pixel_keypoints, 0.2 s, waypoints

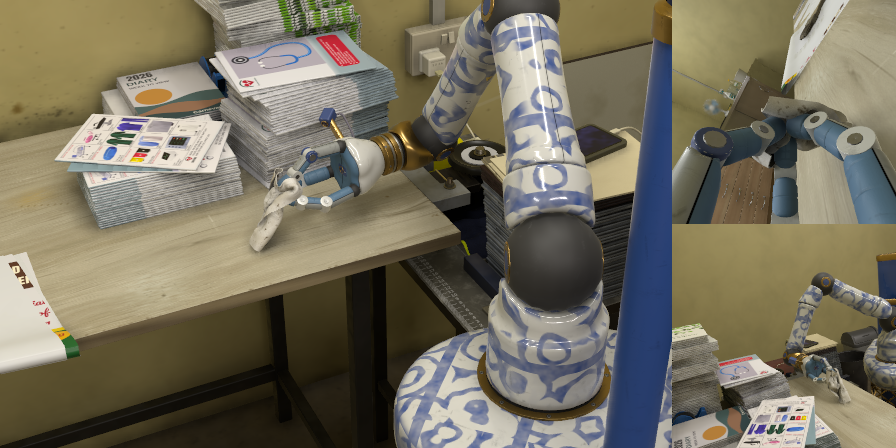R -69 -50 1584, -86 32 -40, 6 83 55, 3, tips 0 -7 146, 9 5 147, -9 7 146. Camera 1648, -4 -84 -54

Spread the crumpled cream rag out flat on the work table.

R532399502461447510465462509t500506497i495497497m504496498
